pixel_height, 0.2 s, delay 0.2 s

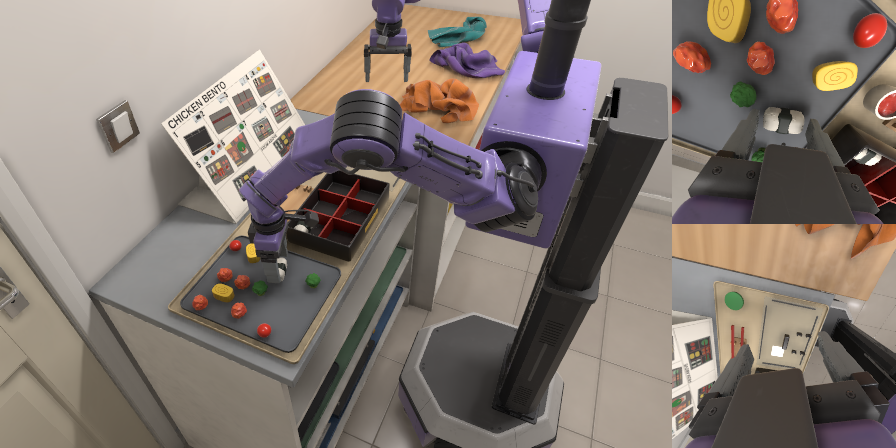R 113 634 1247, -1 100 0, 100 0 -6, 94. L -167 809 722, 0 100 0, 13 0 99, 68. Base. Camera 850, -3 69 72, 100 4 0

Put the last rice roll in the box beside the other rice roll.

R386075217 L277263041500500500476 B500500500
